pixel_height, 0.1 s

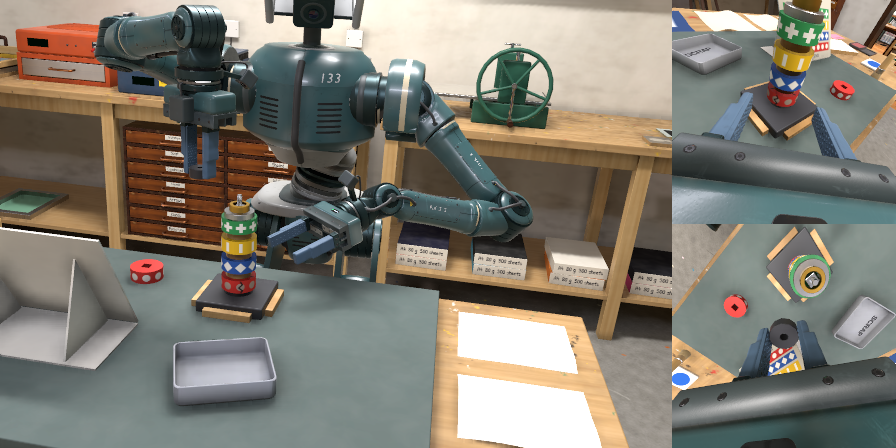R -192 296 993, 0 100 -1, 80 0 -61, 32. L -55 445 1049, -78 26 -57, -59 1 81, 72. Base. Camera 546, 2 35 94, 100 -6 0

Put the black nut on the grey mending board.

R180169244500554500468 L286247101 B500500500
